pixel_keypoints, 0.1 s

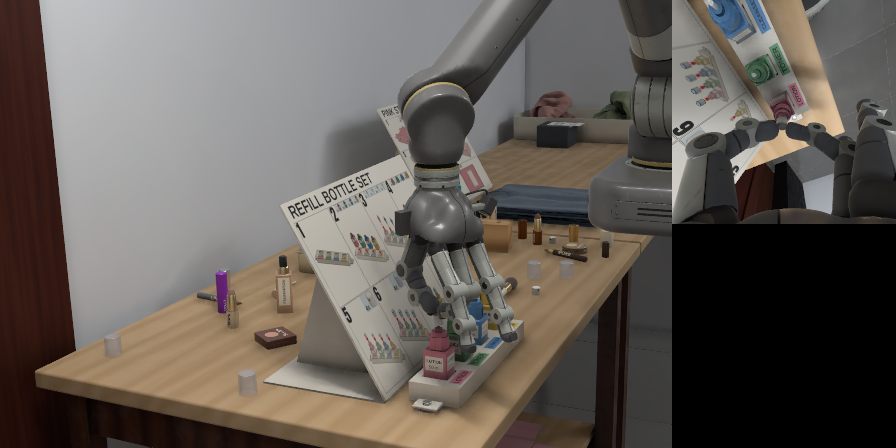R 139 122 1289, 4 97 23, 54 17 -83, 7, tips 0 -19 158, 30 102 174, 0 12 159, -30 94 176. Base. Camera 543, -3 -97 -24

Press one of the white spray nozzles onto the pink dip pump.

R600504500594628501609637498t500497499i500499501m500503500r500502499 B500500500
